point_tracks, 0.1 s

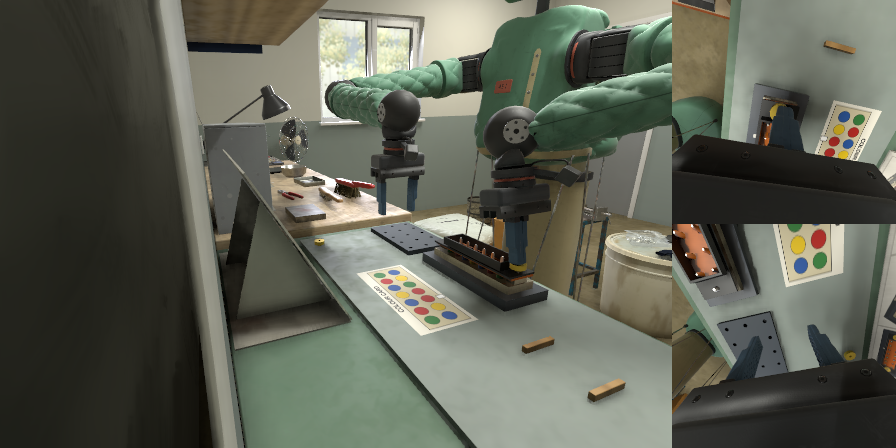R 139 -38 793, 3 95 30, -93 14 -33, 64. L 313 56 598, 10 99 11, -93 13 -33, 0. Base. Camera 1193, -3 -95 -30
0: (397.0, 153.2, 0.756)
1: (411.5, 204.2, 0.807)
2: (379.4, 208.6, 0.779)
10: (513.2, 186.1, 0.584)
11: (511.9, 256.6, 0.594)
12: (520.7, 254.7, 0.601)
base: (0.000, 0.000, 0.000)

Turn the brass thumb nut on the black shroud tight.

0: (397.2, 152.7, 0.756)
1: (411.7, 203.7, 0.807)
2: (379.6, 208.1, 0.779)
10: (521.0, 187.8, 0.587)
11: (519.3, 257.8, 0.598)
12: (528.0, 255.9, 0.605)
